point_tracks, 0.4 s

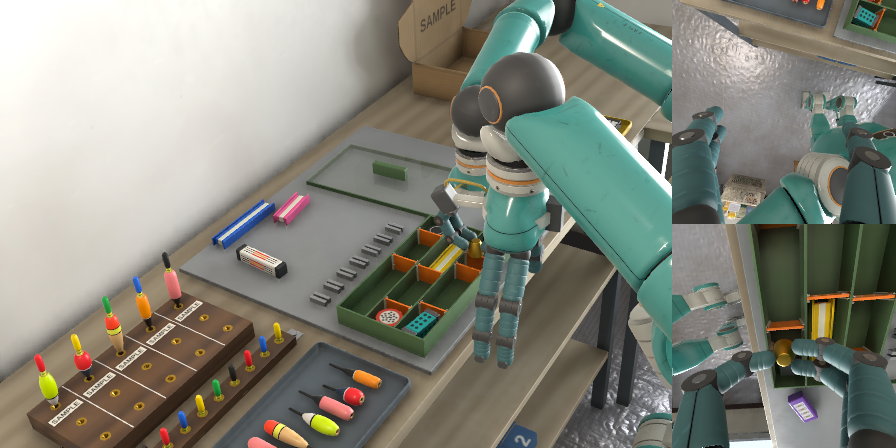R 215 37 1295, 9 82 56, -79 -28 54, 15, tips 0 -17 130, 12 15 131, -12 15 131. L 182 80 862, 9 82 56, 43 -54 72, 126, tips 0 75 145, 12 -74 147, -12 -74 147. Base. Camera 1626, -9 -82 -56
0: (475.7, 180.5, 1.227)
1: (485.6, 250.5, 1.285)
2: (465.3, 243.6, 1.304)
3: (0.000, -0.017, 0.130)
4: (0.012, 0.015, 0.131)
5: (-0.012, 0.015, 0.131)
10: (517.1, 203.7, 0.794)
11: (532.8, 260.8, 0.914)
12: (492.4, 348.4, 0.809)
13: (0.000, 0.075, 0.145)
14: (0.012, -0.074, 0.147)
15: (-0.012, -0.074, 0.147)
base: (0.000, 0.000, 0.000)

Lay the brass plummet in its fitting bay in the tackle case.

0: (474.3, 185.4, 1.230)
1: (479.5, 253.8, 1.292)
2: (467.4, 249.8, 1.303)
3: (0.000, -0.011, 0.126)
4: (0.012, 0.010, 0.128)
5: (-0.012, 0.010, 0.129)
10: (517.2, 202.9, 0.794)
11: (532.8, 259.9, 0.915)
12: (492.5, 347.5, 0.809)
